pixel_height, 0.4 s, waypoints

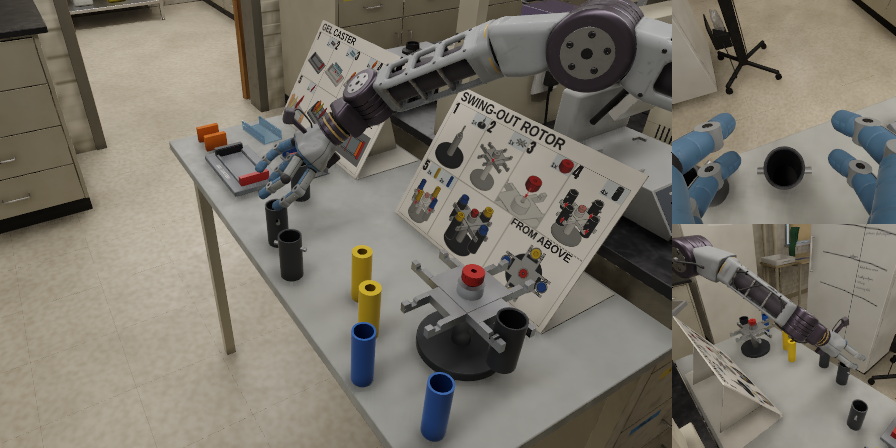R -128 540 885, -75 64 -13, -18 -1 98, 78, tips 18 -47 147, 18 47 147, -18 47 146, -18 -47 147. Base. Camera 680, 0 58 81, 100 0 0

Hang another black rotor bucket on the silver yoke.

R271196114500501500484t500509500i500491500m500491500r500509500 B500500500
